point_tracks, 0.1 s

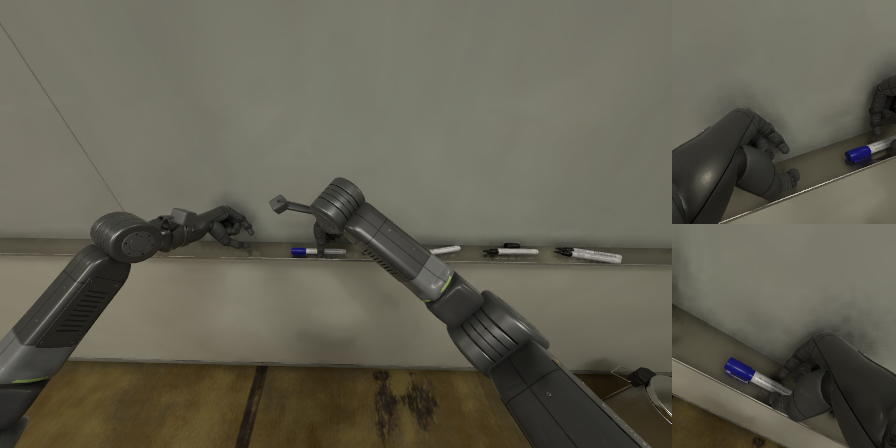R -38 56 570, -15 78 60, 2 -61 79, 10, tips 15 29 125, 15 64 126, 6 44 74, -10 40 66, -21 39 59. L -217 33 548, 53 52 67, -2 80 -60, 12, tips 15 -27 124, 15 -65 125, 6 -43 74, -10 -40 66, -21 -39 59. Base. Head 0 21. Camera 1206, 0 -81 -59
0: (325.7, 206.1, 0.497)
1: (319.5, 249.3, 0.558)
2: (320.4, 241.2, 0.582)
3: (0.015, 0.029, 0.125)
4: (0.015, 0.064, 0.126)
5: (0.006, 0.044, 0.074)
6: (-0.010, 0.040, 0.066)
7: (-0.021, 0.039, 0.059)
10: (200.5, 209.1, 0.467)
11: (244.5, 242.1, 0.538)
12: (247.9, 231.2, 0.557)
13: (0.015, -0.027, 0.124)
14: (0.015, -0.065, 0.125)
15: (0.006, -0.043, 0.074)
16: (-0.010, -0.040, 0.066)
17: (-0.021, -0.039, 0.059)
base: (0.000, 0.000, 0.000)
head: (-0.001, 0.361)

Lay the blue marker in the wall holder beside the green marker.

0: (326.3, 209.4, 0.506)
1: (319.7, 252.6, 0.563)
2: (320.5, 244.7, 0.587)
3: (0.014, 0.029, 0.125)
7: (-0.021, 0.039, 0.060)
10: (201.0, 209.1, 0.467)
11: (244.8, 242.3, 0.538)
12: (248.3, 231.2, 0.557)
13: (0.015, -0.028, 0.124)
14: (0.015, -0.066, 0.125)
15: (0.006, -0.043, 0.075)
17: (-0.021, -0.038, 0.059)
